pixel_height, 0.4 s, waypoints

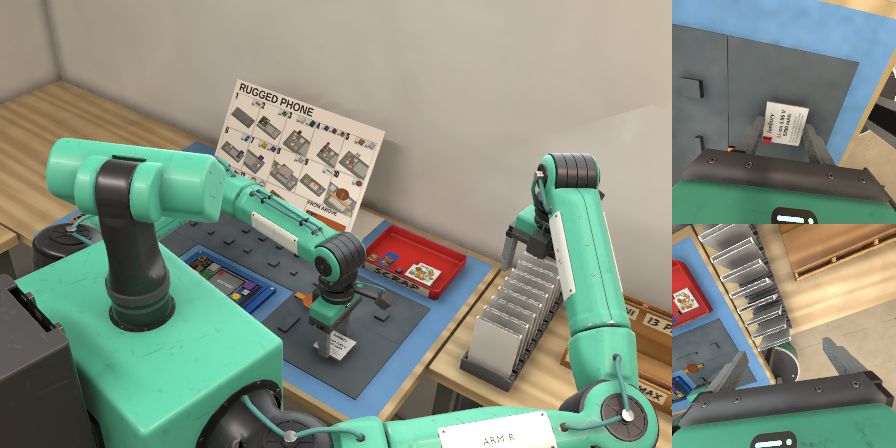R 376 759 881, 0 100 0, 72 0 -70, 110. L 41 973 933, 0 100 0, -56 0 -83, 57. Base. Camera 996, 3 60 80, 100 -5 0

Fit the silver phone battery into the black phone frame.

R536279237 L318316063501500500494 B500500500
